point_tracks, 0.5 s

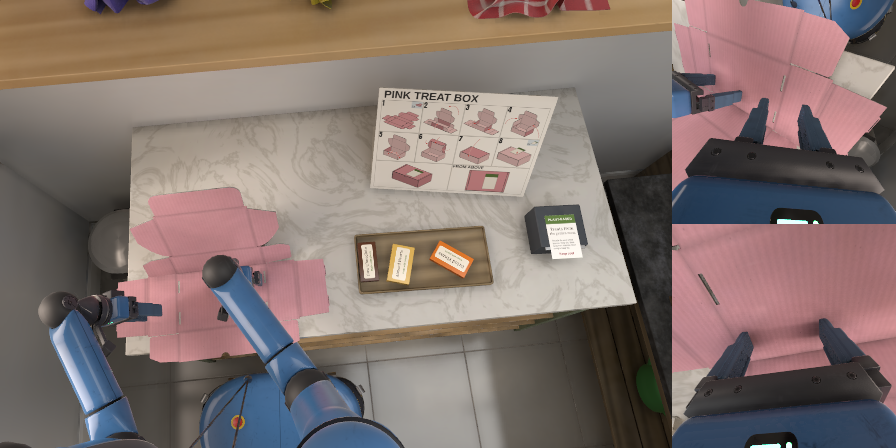R -250 150 1294, -1 21 98, -100 8 -2, 93. L -450 215 1209, 50 18 85, -84 31 43, 43. Base. Camera 1292, 0 -31 -95
0: (229.0, 276.4, 1.177)
1: (260.3, 279.3, 1.296)
2: (216.3, 283.1, 1.293)
10: (104.0, 310.4, 1.107)
11: (139.6, 315.0, 1.223)
12: (157.3, 308.8, 1.195)
base: (0.000, 0.000, 0.000)

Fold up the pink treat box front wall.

0: (230.8, 277.9, 1.190)
1: (261.5, 280.8, 1.309)
2: (217.9, 284.6, 1.306)
10: (145.3, 329.2, 1.098)
11: (164.1, 320.7, 1.223)
12: (183.5, 338.9, 1.202)
